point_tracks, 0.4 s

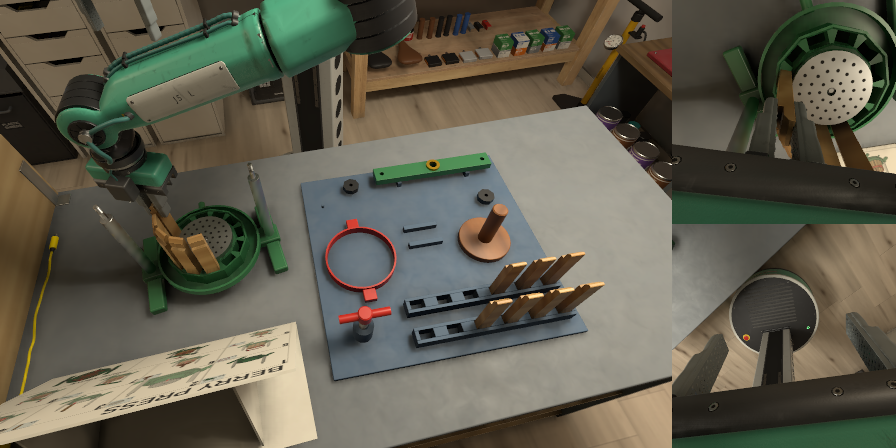R -372 -347 674, 2 56 83, -95 -24 18, 110. L -309 -27 664, 1 56 83, 99 13 -10, 13. Base. Camera 684, -2 -56 -83
0: (85.5, -53.3, 0.575)
1: (155.4, 31.3, 0.662)
2: (92.5, 20.4, 0.686)
10: (124.6, 159.1, 0.564)
11: (165.6, 208.5, 0.662)
12: (147.7, 206.1, 0.665)
base: (0.000, 0.000, 0.000)

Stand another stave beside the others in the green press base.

0: (85.7, -53.2, 0.575)
1: (155.4, 31.4, 0.662)
2: (92.5, 20.5, 0.686)
10: (129.1, 165.9, 0.577)
11: (167.2, 213.2, 0.675)
12: (152.9, 211.3, 0.677)
